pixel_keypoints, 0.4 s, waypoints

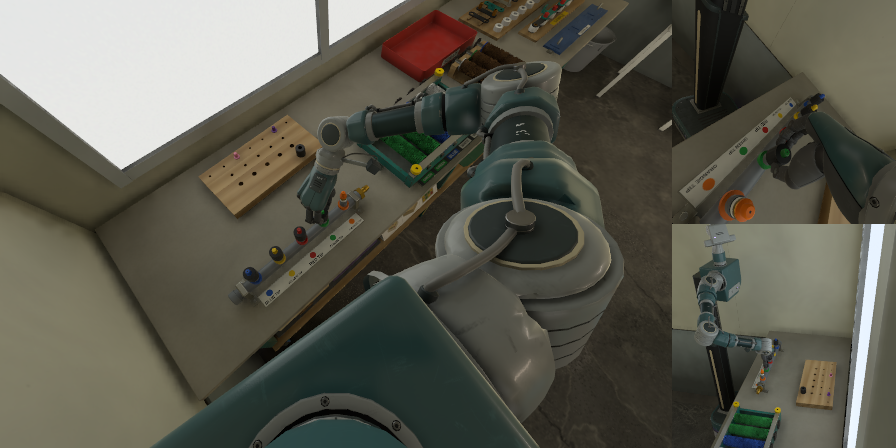R -38 -30 714, -1 40 92, -52 78 -34, 25, tips 16 26 124, 24 66 125, 7 66 125, -10 41 57, -21 41 52. Base. Head -34 66. Camera 753, 0 -40 -91

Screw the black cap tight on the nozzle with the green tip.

R483448499489478492480484507t501514497i499493499m500493497r500500500l500500500 B500500500
